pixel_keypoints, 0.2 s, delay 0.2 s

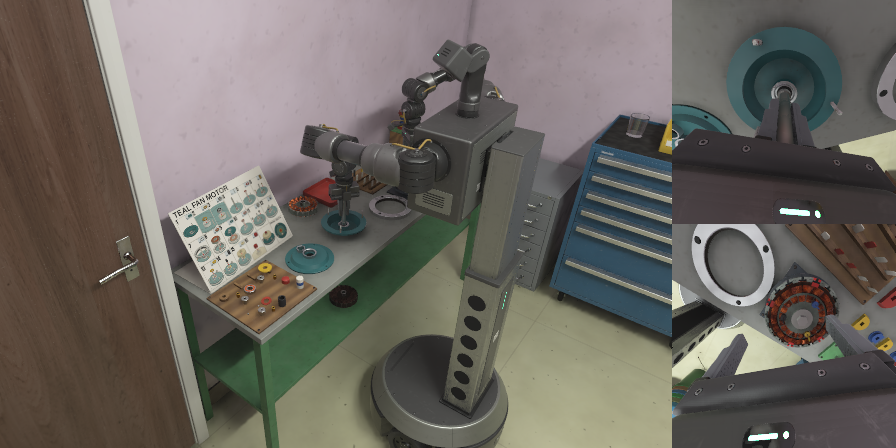R 308 -284 2136, 0 84 55, -18 -54 82, 110. L 31 -47 1989, 0 84 55, 96 -15 22, 16. Base. Camera 1121, 0 -84 -55

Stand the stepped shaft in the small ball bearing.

R574358500 L507446504510485503504487505 B500500500
